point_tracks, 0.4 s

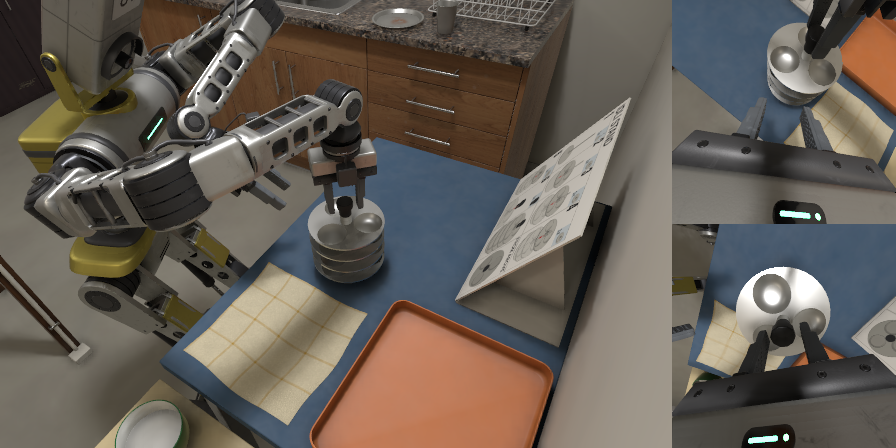R 18 -38 832, 7 71 70, 98 -19 10, 44. L -108 -60 867, 71 53 46, -7 71 -70, 48. Base. Camera 1569, -7 -71 -70
0: (340.5, 149.6, 0.748)
1: (327.7, 205.7, 0.829)
2: (360.9, 199.5, 0.835)
10: (229.3, 155.7, 0.811)
11: (277.0, 204.4, 0.843)
12: (282.5, 181.2, 0.891)
base: (0.000, 0.000, 0.000)

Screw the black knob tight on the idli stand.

0: (340.4, 149.9, 0.749)
1: (338.0, 213.9, 0.812)
2: (350.4, 192.2, 0.853)
10: (229.2, 155.8, 0.811)
11: (276.9, 204.4, 0.843)
12: (282.4, 181.3, 0.891)
